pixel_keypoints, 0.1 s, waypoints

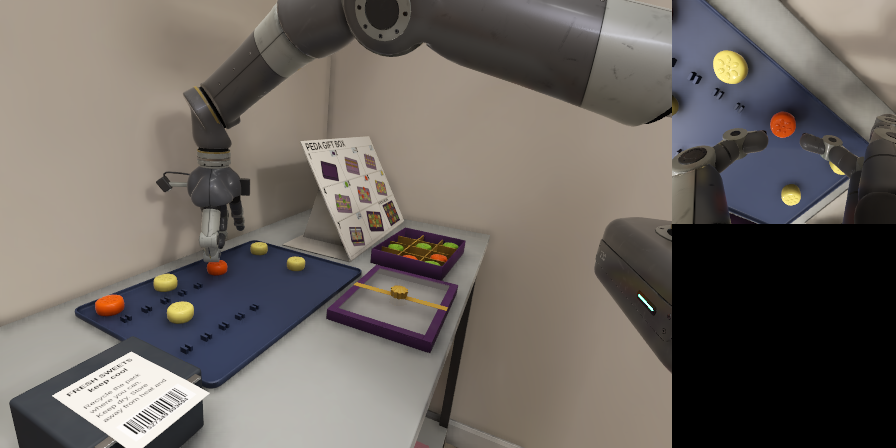R -239 56 754, -7 94 32, -12 -33 94, 38, tips 0 -31 158, 30 120 161, 0 30 160, -30 125 157. Base. Camera 1156, 6 -96 -29

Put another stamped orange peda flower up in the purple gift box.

R379459503379552507384537499t500500500i500505495m500499500r500500500 B500500500
